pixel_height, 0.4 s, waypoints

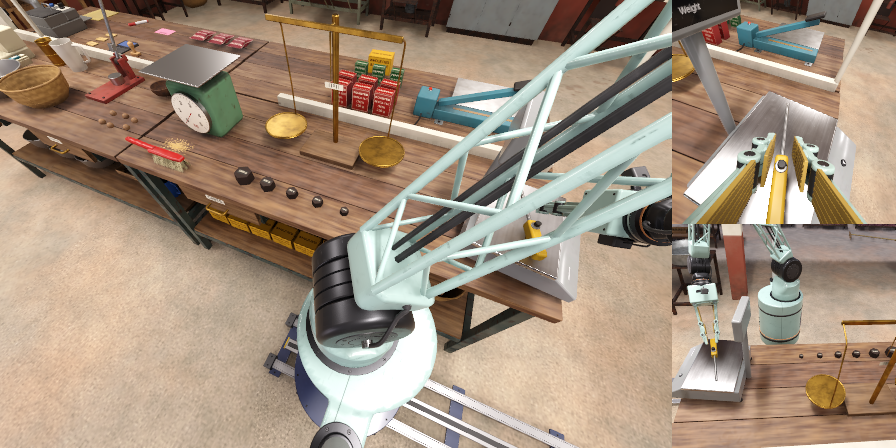R 560 532 414, 13 74 66, 98 0 -19, 29. Base. Camera 747, 0 82 57, 100 0 0

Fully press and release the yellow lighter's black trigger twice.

R573189287500500500551 B500500500
